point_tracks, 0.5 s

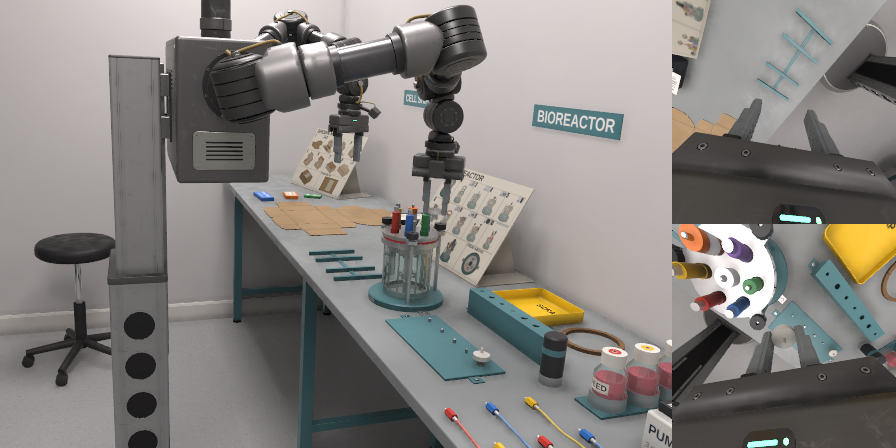R 225 -35 1435, -5 97 24, 96 11 -26, 30. L 32 -187 1791, -5 97 24, -76 12 -64, 60. Base. Camera 552, 5 -97 -24
0: (438.7, 154.9, 1.406)
1: (423.3, 206.6, 1.441)
2: (445.3, 208.9, 1.428)
10: (348.4, 113.9, 1.763)
11: (335.4, 157.6, 1.766)
12: (356.7, 156.2, 1.817)
base: (0.000, 0.000, 0.000)

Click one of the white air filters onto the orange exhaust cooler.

0: (420.4, 135.9, 1.514)
1: (408.5, 184.6, 1.547)
2: (424.3, 186.0, 1.539)
10: (348.3, 113.9, 1.763)
11: (335.3, 157.6, 1.766)
12: (356.6, 156.1, 1.817)
